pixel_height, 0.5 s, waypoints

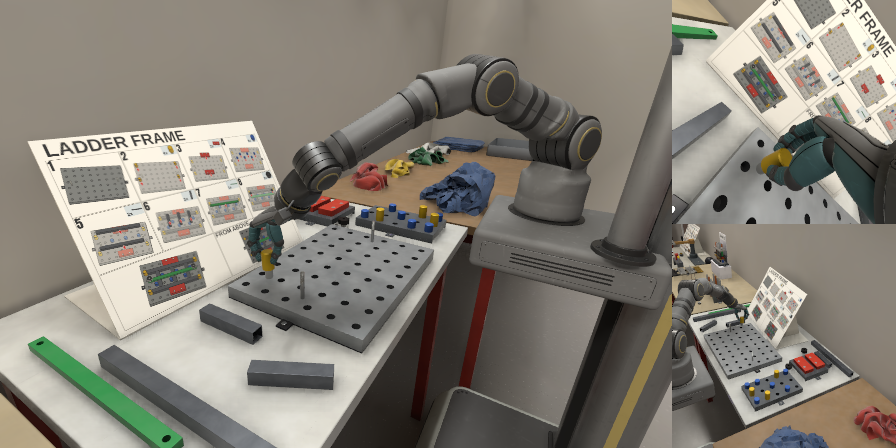R -121 317 616, 0 100 0, -84 0 55, 17, tips 13 25 104, 20 54 104, 6 55 105. Base. Camera 388, 1 37 93, 100 -3 0

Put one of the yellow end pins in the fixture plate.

R263265057500495501485t501512497i498495499m500492497 B500500500
